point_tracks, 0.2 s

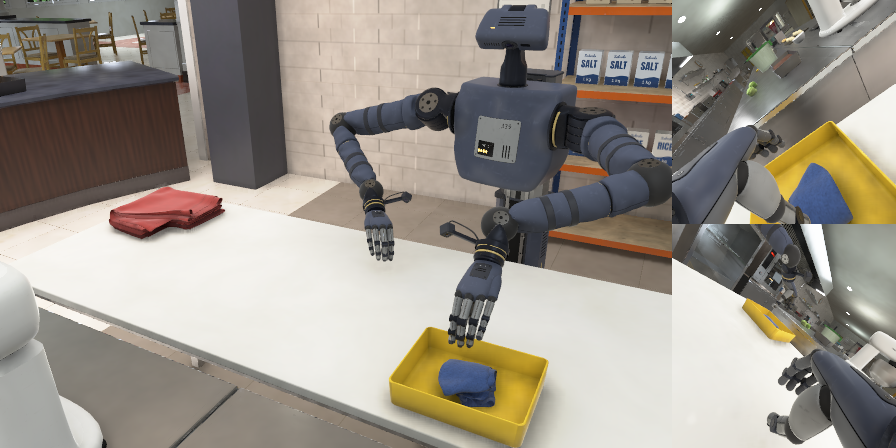R 141 89 1578, 8 99 -7, 6 -7 -100, 38, tips 15 20 124, 21 73 126, 4 73 125, -13 74 122, -28 76 109. L 249 205 1108, -8 97 23, 50 -16 85, 92, tips 15 7 124, 21 -100 125, 4 -100 125, -13 -100 121, -28 -100 105. Base. Camera 783, -4 -91 -41
0: (382.3, 211.9, 1.586)
1: (384.3, 255.1, 1.607)
2: (387.4, 254.8, 1.549)
3: (0.015, 0.020, 0.124)
4: (0.021, 0.073, 0.126)
5: (0.004, 0.073, 0.125)
6: (-0.013, 0.074, 0.122)
7: (-0.028, 0.076, 0.109)
10: (471.2, 269.4, 1.081)
11: (471.5, 319.3, 1.156)
12: (453.9, 337.6, 1.060)
13: (0.015, 0.007, 0.124)
14: (0.021, -0.100, 0.125)
15: (0.004, -0.100, 0.125)
16: (-0.013, -0.100, 0.121)
17: (-0.028, -0.100, 0.105)
base: (0.000, 0.000, 0.000)

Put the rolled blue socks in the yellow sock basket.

0: (382.2, 212.0, 1.586)
1: (384.2, 255.2, 1.607)
2: (387.2, 254.9, 1.549)
3: (0.015, 0.021, 0.125)
5: (0.004, 0.074, 0.125)
10: (487.1, 271.3, 1.072)
11: (486.2, 321.0, 1.148)
12: (471.7, 340.7, 1.051)
15: (0.004, -0.100, 0.126)
16: (-0.013, -0.101, 0.122)
17: (-0.028, -0.099, 0.105)
base: (0.001, 0.000, -0.037)
